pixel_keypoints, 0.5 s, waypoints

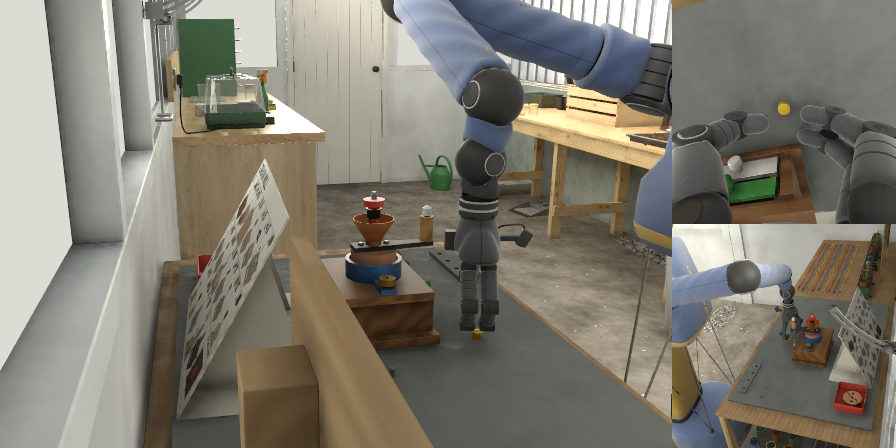R 222 158 1090, 1 96 27, -8 27 -96, 35, tips 0 -29 159, 15 28 160, -15 28 160. Base. Camera 487, -1 -96 -27

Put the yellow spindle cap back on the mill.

R637562507633658501636673513t500506500i500491500m500491500 B500500500
